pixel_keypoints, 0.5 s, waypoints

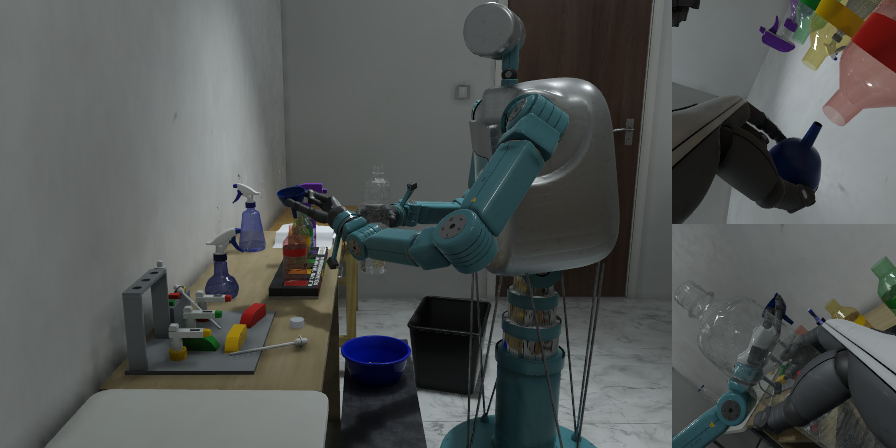R 103 -17 1498, 0 18 -98, -100 -4 -1, 62, tips 14 8 126, 20 94 127, 4 77 126. L -96 -66 1411, -92 -39 2, -20 40 -89, 40, tips 15 -8 125, 15 -82 125, 6 -44 63. Base. Camera 1225, -2 -98 -21

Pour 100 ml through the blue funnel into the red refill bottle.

R536477500552489500526488500t503511501i500496501m501493499 L501496503456463510460458502t500489500i501510499m500500500
